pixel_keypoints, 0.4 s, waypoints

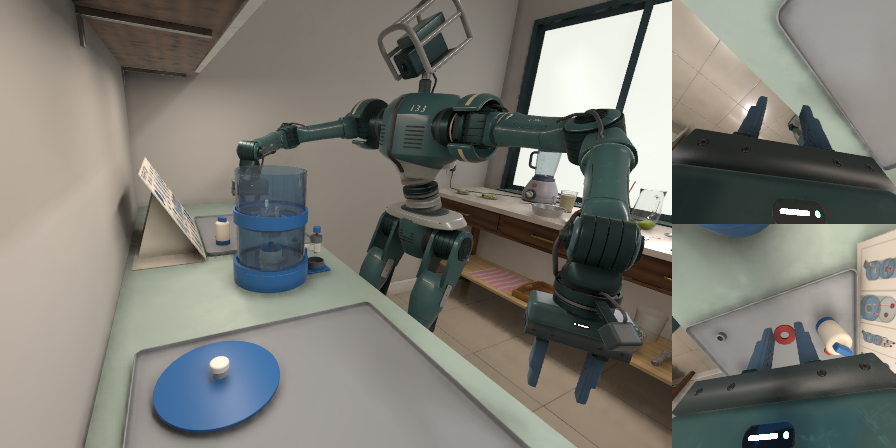R -280 -26 1064, -6 96 28, -93 5 -37, 29. L 308 222 452, -7 96 28, -88 -19 44, 46. Base. Camera 407, 6 -96 -28

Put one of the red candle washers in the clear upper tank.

R415389460419447457412447466 L742623500
